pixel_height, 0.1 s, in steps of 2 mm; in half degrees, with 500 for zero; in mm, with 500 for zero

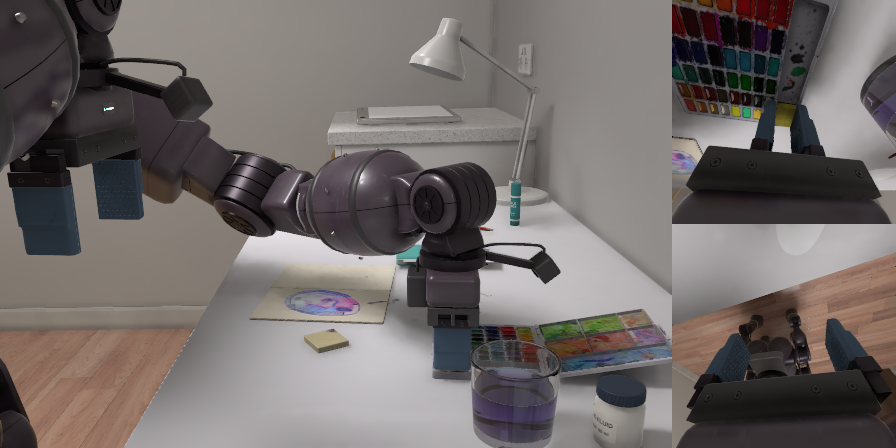R -199 125 509, 0 100 0, -16 0 -99, 94. L 118 328 674, 1 100 -1, -14 -1 -99, 21. Camera 1005, -1 26 97, 100 3 0

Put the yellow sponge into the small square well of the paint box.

R088219440 L450353337500500500499
